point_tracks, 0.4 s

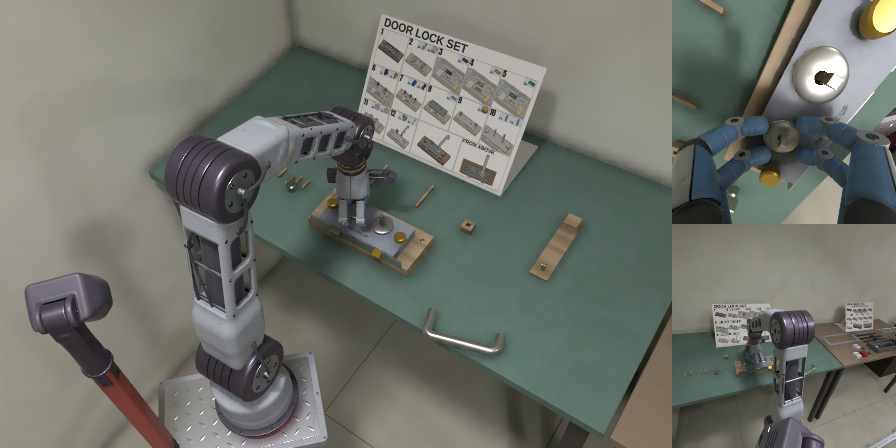R 44 -26 1426, 7 62 78, -12 79 -61, 26, tips 19 -22 129, 18 20 130, -18 20 130, -18 -22 132. Base. Camera 1143, -10 -63 -77
0: (351.7, 175.0, 1.332)
1: (355.7, 203.4, 1.440)
2: (353.6, 219.7, 1.412)
3: (0.019, -0.022, 0.129)
4: (0.018, 0.020, 0.130)
5: (-0.018, 0.020, 0.130)
6: (-0.018, -0.022, 0.132)
base: (0.000, 0.000, 0.000)

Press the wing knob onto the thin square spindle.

0: (351.7, 174.9, 1.332)
1: (355.8, 201.7, 1.443)
2: (353.3, 221.3, 1.409)
3: (0.018, -0.026, 0.130)
4: (0.018, 0.026, 0.130)
5: (-0.018, 0.026, 0.130)
6: (-0.018, -0.026, 0.131)
